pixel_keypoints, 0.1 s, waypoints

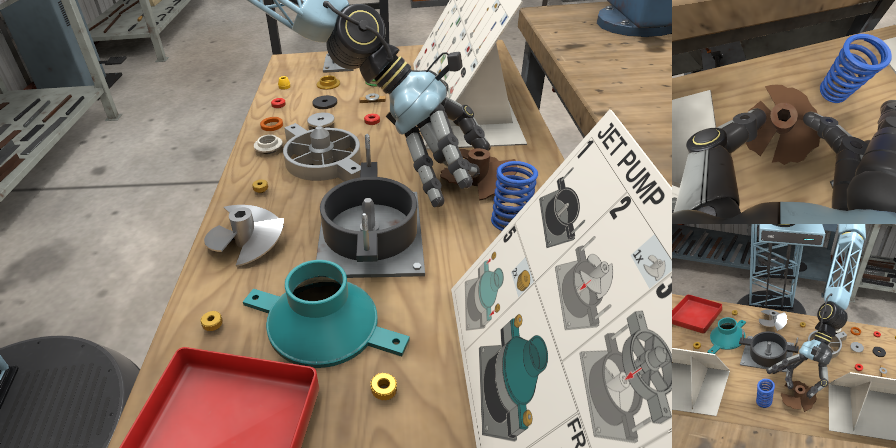R 234 -119 896, 73 66 15, -41 61 -68, 51, tips 0 -37 175, 30 123 158, 0 37 178, -30 123 159. Base. Camera 536, -9 -78 -62

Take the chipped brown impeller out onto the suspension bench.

R586322500640379502630413498t500499500i500502499m500501501r500501499 B500500500
